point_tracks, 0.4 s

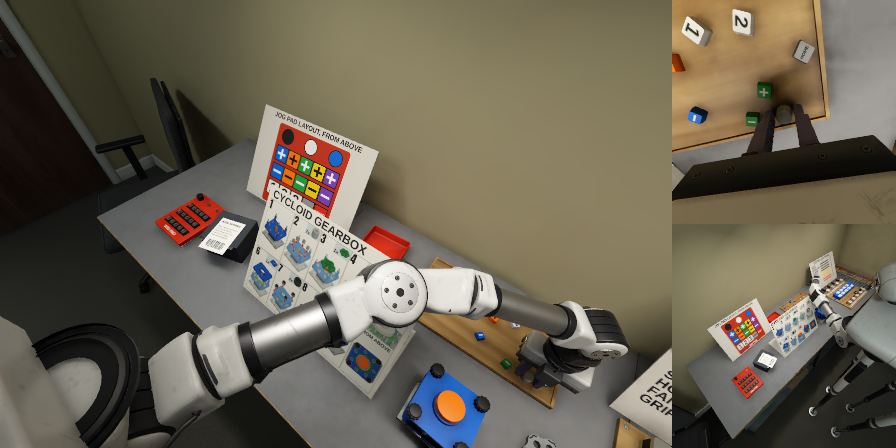R 420 331 659, -3 68 73, 77 48 -42, 28. Base. Camera 727, 2 -67 -74
0: (559.5, 355.3, 0.571)
1: (516.9, 367.6, 0.669)
2: (539.7, 383.0, 0.649)
base: (0.000, 0.000, 0.000)

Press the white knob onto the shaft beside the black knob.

0: (559.7, 355.5, 0.571)
1: (520.8, 370.3, 0.666)
2: (536.0, 380.5, 0.652)
